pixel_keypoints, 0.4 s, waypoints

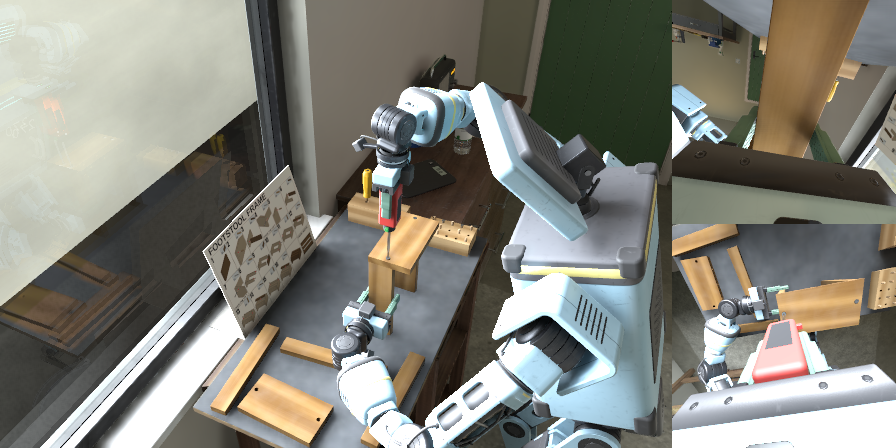R 122 -39 1342, 2 78 62, 41 -57 71, 42. L 122 183 1542, 47 -57 68, -88 -27 38, 64. Base. Camera 2078, -4 -78 -62

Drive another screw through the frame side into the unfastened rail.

R553417510547493512556474506 L527653500532599499559611502 B500500500
